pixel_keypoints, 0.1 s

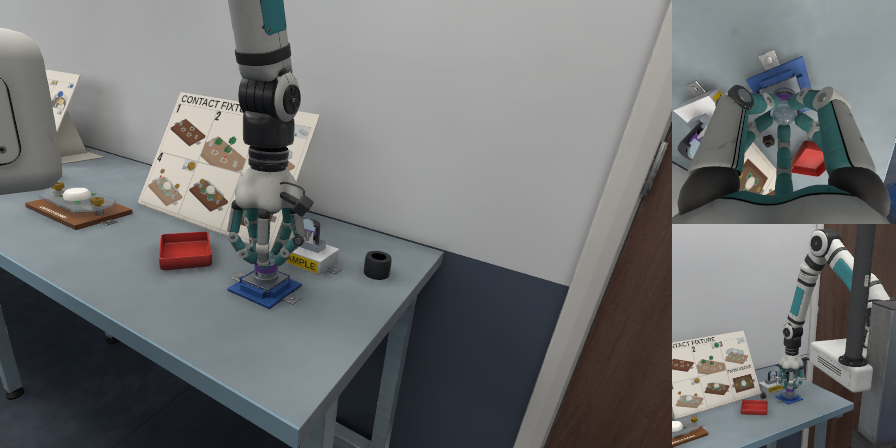R -115 51 661, -8 93 37, -96 -17 22, 29, tips 0 -23 145, 21 -7 144, 13 18 145, -13 18 145, -22 -7 145. Base. Camera 370, 8 -92 -38

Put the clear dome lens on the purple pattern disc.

R431442499442550500418541499t500499500i501500500m500500499r500500499l499500500 B500500500
